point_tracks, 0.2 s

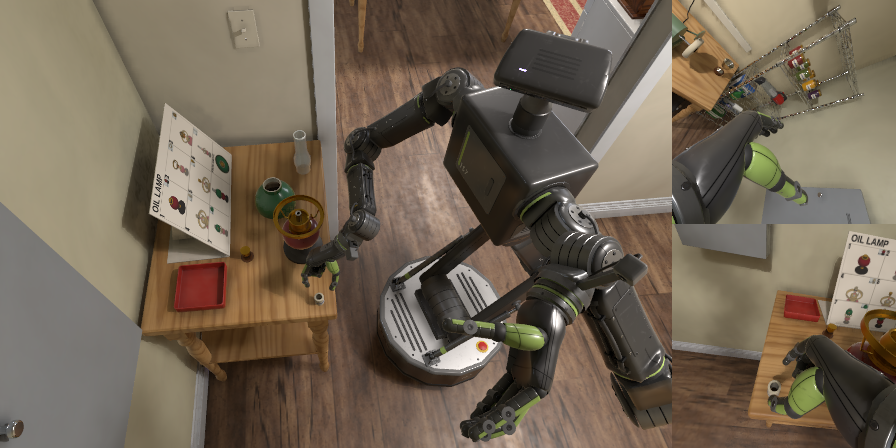R -45 167 1211, -6 87 49, -99 -12 9, 34, tips 14 13 124, 15 81 125, 6 43 74, -10 40 66, -21 39 60. L 146 174 501, -98 16 -12, -18 -97 18, 96, tips 15 12 123, 21 -106 124, 4 -106 125, -13 -107 122, -28 -104 102. Base. Camera 1195, -2 -55 -84
0: (320.4, 247.1, 1.152)
1: (328.2, 285.2, 1.209)
2: (308.9, 282.7, 1.214)
3: (0.014, 0.013, 0.124)
4: (0.015, 0.081, 0.125)
5: (0.006, 0.043, 0.074)
6: (-0.010, 0.040, 0.066)
7: (-0.021, 0.039, 0.060)
10: (560.6, 355.2, 0.516)
11: (452.0, 324.6, 0.511)
12: (475.9, 429.8, 0.491)
13: (0.015, 0.012, 0.123)
14: (0.021, -0.106, 0.124)
15: (0.004, -0.106, 0.125)
16: (-0.013, -0.107, 0.122)
17: (-0.028, -0.104, 0.102)
base: (0.000, 0.000, 0.000)

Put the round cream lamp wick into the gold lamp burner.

0: (320.5, 249.1, 1.179)
1: (327.6, 287.0, 1.233)
2: (308.7, 284.1, 1.238)
10: (560.5, 355.0, 0.516)
11: (451.9, 324.4, 0.512)
12: (475.8, 429.5, 0.491)
